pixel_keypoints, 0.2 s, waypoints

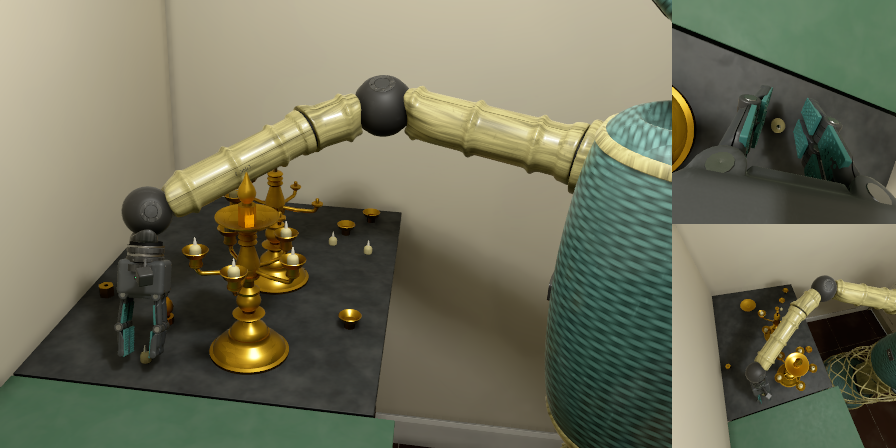R -336 209 1265, -5 100 1, -100 -5 4, 40. Camera 772, 3 -91 -42

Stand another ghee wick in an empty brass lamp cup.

R309582501323686501289684501
